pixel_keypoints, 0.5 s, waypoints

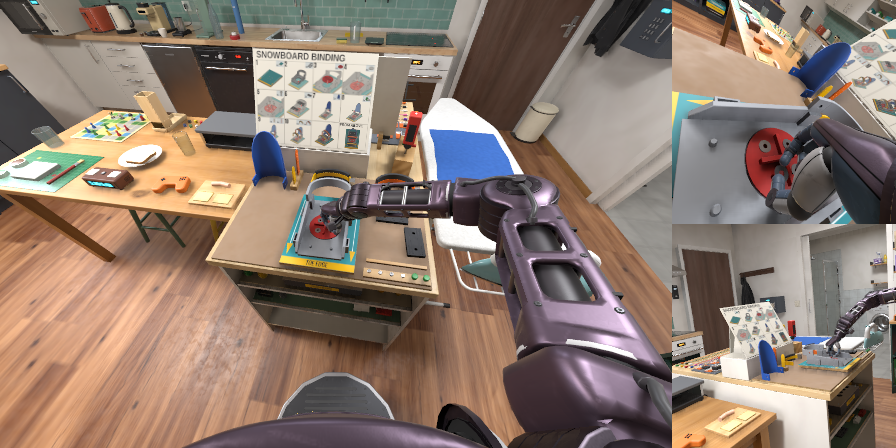R -19 12 668, -6 67 74, -59 -62 52, 7, tips 14 23 91, 16 48 93, 5 37 54, -9 35 48, -18 35 44. Base. Head 0 50. Camera 577, 0 -64 -77

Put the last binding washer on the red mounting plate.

R495461506494509508491503501t500503497i501494497m500500500r500499501l500500500 B500500500
